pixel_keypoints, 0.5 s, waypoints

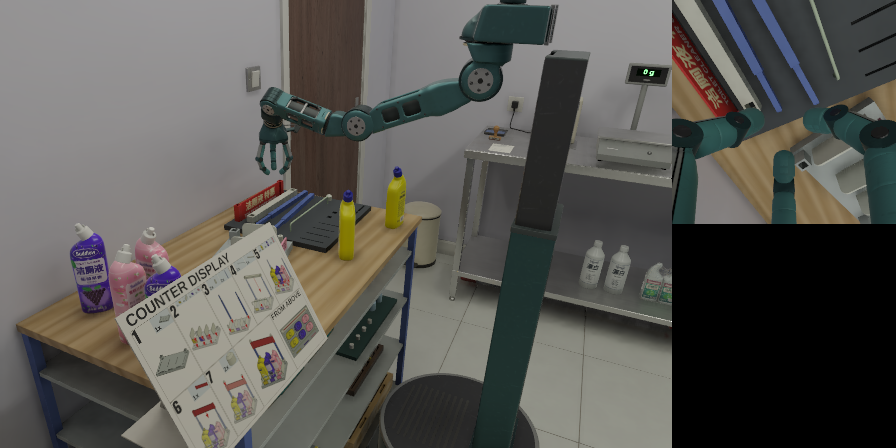R -200 -179 1631, -3 90 43, 17 43 -89, 36, tips 0 -27 152, 23 13 152, -22 13 152. Base. Camera 718, 2 -91 -41

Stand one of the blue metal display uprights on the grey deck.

R438394519438441519439451519t500500500i500500500m500500500 B500500500
